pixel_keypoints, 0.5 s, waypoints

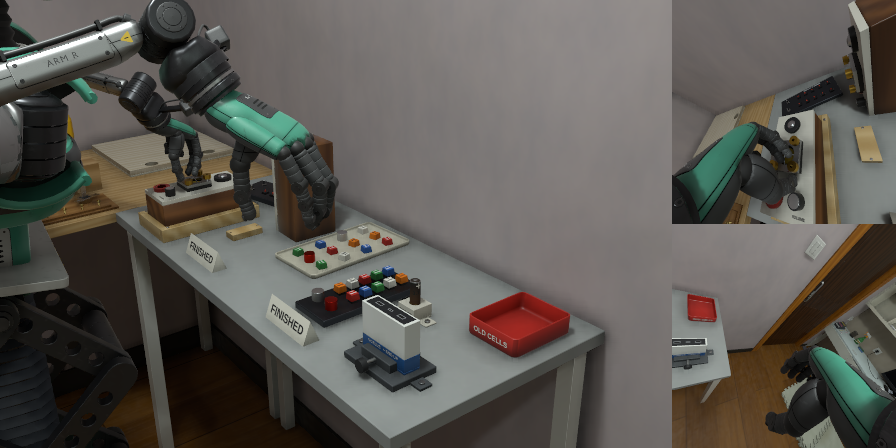R -58 -15 824, 4 93 38, 98 3 -19, 60, tips 15 9 124, 21 84 125, 4 84 125, -12 85 122, -27 87 109. L -322 -111 1632, 3 92 38, -42 36 -84, 24, tips 15 -27 124, 24 -66 125, 7 -66 125, -10 -40 66, -21 -39 59. Base. Camera 645, -3 -92 -39

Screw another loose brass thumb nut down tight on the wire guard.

R438314499409476500483479499t500499500i500500500m500500500r500500500l500500500 L347349504348434506358425502t500495500i500504500m500504500r500500500l500499500 B500500500
